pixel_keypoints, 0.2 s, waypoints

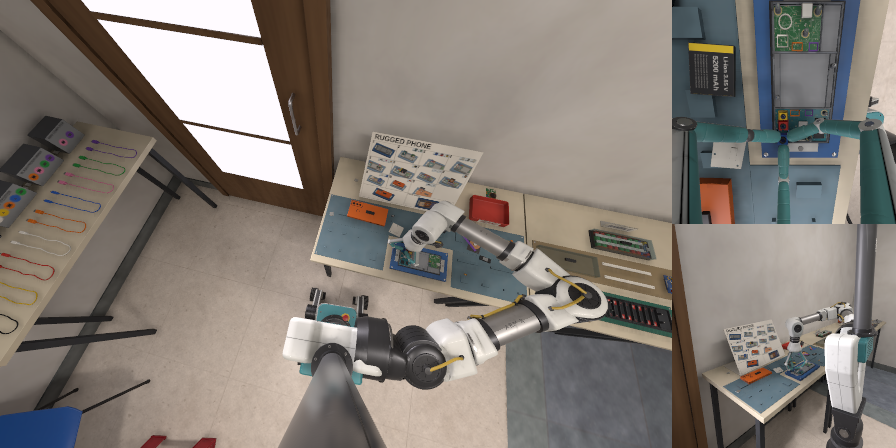R 287 117 960, 1 36 93, -69 67 -26, 11, tips 0 -12 167, 10 5 168, -11 6 167. Base. Camera 949, -1 -36 -93

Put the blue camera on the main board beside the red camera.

R574528507567537504564542508t500501500i499500500m501500499 B500500500
